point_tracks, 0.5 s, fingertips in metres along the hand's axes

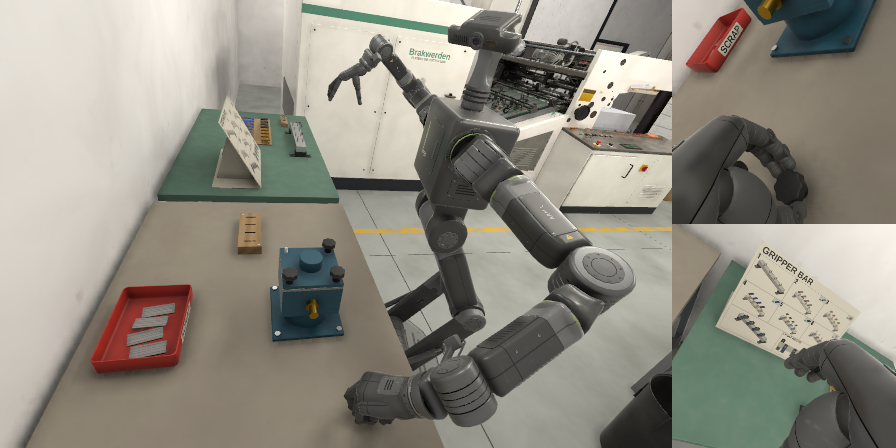R 36 -488 1267, -13 83 54, -99 -12 -5, 96, tips 15 -12 123, 21 106 124, 4 106 125, -13 107 122, -28 104 102. L 68 353 605, -13 83 54, 89 34 -31, 30, tips 15 -25 125, 23 -70 126, 6 -70 125, -10 -40 66, -22 -39 59. Base. Camera 641, 13 -83 -54
0: (348.9, 65.5, 1.202)
1: (358.7, 101.0, 1.270)
2: (329.6, 96.8, 1.264)
3 thumb: (0.015, -0.012, 0.123)
4 index: (0.021, 0.106, 0.124)
5 middle: (0.004, 0.106, 0.125)
6 ring: (-0.013, 0.107, 0.122)
7 little: (-0.028, 0.104, 0.102)
10: (384.6, 374.4, 0.540)
11: (383.7, 418.0, 0.597)
12: (359.0, 404.2, 0.613)
13 thumb: (0.015, -0.025, 0.125)
14 index: (0.023, -0.070, 0.126)
15 middle: (0.006, -0.070, 0.125)
16 ring: (-0.010, -0.040, 0.066)
17 little: (-0.022, -0.039, 0.059)
base: (0.000, 0.000, 0.000)

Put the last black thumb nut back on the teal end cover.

10: (385.2, 372.7, 0.537)
11: (379.0, 413.8, 0.597)
12: (364.5, 405.7, 0.606)
13 thumb: (0.017, -0.046, 0.119)
14 index: (0.023, -0.059, 0.123)
15 middle: (0.006, -0.059, 0.123)
16 ring: (-0.010, -0.040, 0.063)
17 little: (-0.021, -0.040, 0.057)
